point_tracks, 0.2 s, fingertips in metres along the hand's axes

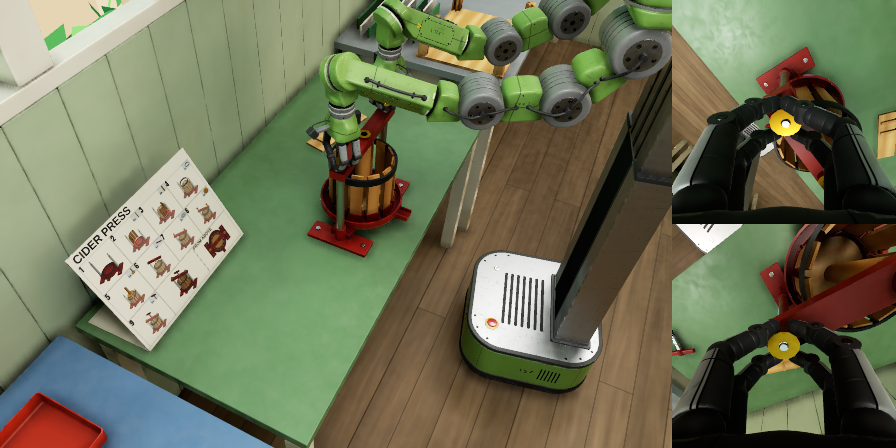R 135 -329 1586, -1 68 73, -81 43 -40, 6, tips 19 -11 147, 18 11 146, -18 12 146, -18 -9 145. L 13 -152 1420, 0 68 73, -51 -63 59, 0, tips 21 2 142, 18 -10 145, -18 -9 145, -18 14 146. Base. Camera 1228, 0 -68 -73
0: (387.4, 64.1, 1.498)
1: (388.0, 101.1, 1.591)
2: (380.5, 104.4, 1.580)
3 thumb: (0.019, -0.011, 0.147)
4 index: (0.018, 0.011, 0.146)
5 middle: (-0.018, 0.012, 0.146)
6 ring: (-0.018, -0.009, 0.145)
10: (340.5, 121.5, 1.332)
11: (338.2, 158.8, 1.426)
12: (342.4, 163.4, 1.415)
13 thumb: (0.021, 0.002, 0.142)
14 index: (0.018, -0.010, 0.145)
15 middle: (-0.018, -0.009, 0.145)
16 ring: (-0.018, 0.014, 0.146)
base: (0.000, 0.000, 0.000)

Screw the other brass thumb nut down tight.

0: (387.7, 64.2, 1.498)
1: (387.9, 101.4, 1.591)
2: (381.1, 104.3, 1.581)
3 thumb: (0.019, -0.009, 0.146)
5 middle: (-0.018, 0.009, 0.146)
6 ring: (-0.018, -0.011, 0.146)
10: (340.9, 120.6, 1.332)
11: (338.6, 157.8, 1.426)
12: (342.0, 162.7, 1.414)
13 thumb: (0.019, 0.001, 0.141)
14 index: (0.018, 0.007, 0.137)
15 middle: (-0.018, 0.007, 0.137)
16 ring: (-0.018, -0.005, 0.138)
